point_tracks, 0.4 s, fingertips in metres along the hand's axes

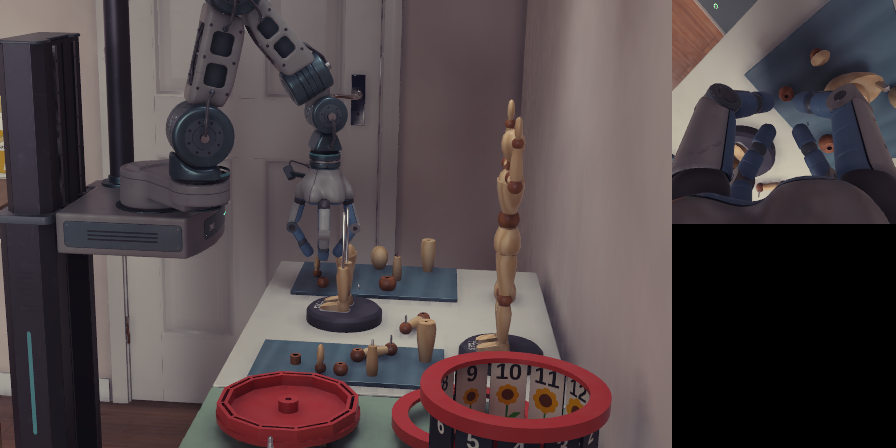R -25 47 1961, -2 97 24, 100 1 3, 36, tips 0 -27 158, 27 0 158, 0 27 158, -27 0 157. Base. Camera 631, 1 -97 -25
0: (323.3, 186.3, 1.932)
1: (307.7, 247.0, 1.960)
2: (336.6, 247.4, 1.962)
3 thumb: (0.000, -0.027, 0.158)
4 index: (0.027, 0.000, 0.158)
5 middle: (0.000, 0.027, 0.158)
6 ring: (-0.027, 0.000, 0.157)
base: (0.000, 0.000, 0.000)

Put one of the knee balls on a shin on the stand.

0: (322.6, 206.1, 1.943)
1: (307.6, 265.7, 1.974)
2: (336.0, 266.6, 1.972)
